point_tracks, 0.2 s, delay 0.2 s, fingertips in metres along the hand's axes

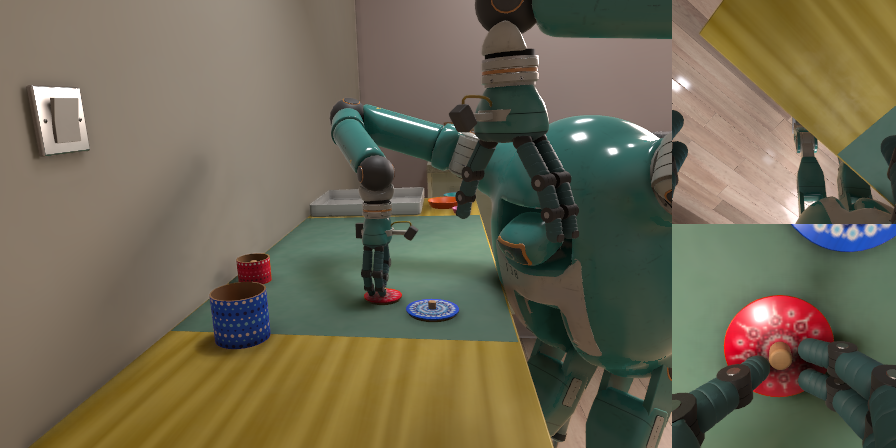R 90 130 1051, 4 98 17, -38 17 -91, 19, tips 0 -18 146, 12 18 147, -12 17 147. L 201 -10 590, 6 97 22, -47 -16 87, 126, tips 0 75 145, 12 -74 147, -12 -74 147. Base. Camera 1268, -6 -97 -22
0: (376.7, 228.6, 1.031)
1: (381.2, 282.7, 1.069)
2: (375.6, 288.0, 1.034)
3 thumb: (0.000, -0.018, 0.146)
4 index: (0.012, 0.018, 0.147)
5 middle: (-0.012, 0.017, 0.147)
10: (508.0, 109.6, 0.564)
11: (463.6, 206.4, 0.654)
12: (560.6, 225.2, 0.527)
13 thumb: (0.000, 0.075, 0.145)
14 index: (0.012, -0.074, 0.147)
15 middle: (-0.012, -0.074, 0.147)
base: (0.000, 0.000, 0.000)

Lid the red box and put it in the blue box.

0: (376.9, 229.0, 1.031)
1: (380.5, 283.9, 1.064)
2: (376.5, 287.6, 1.039)
3 thumb: (0.000, -0.012, 0.146)
4 index: (0.012, 0.013, 0.147)
5 middle: (-0.012, 0.012, 0.147)
10: (508.0, 109.6, 0.564)
11: (463.6, 206.3, 0.654)
12: (560.6, 225.1, 0.527)
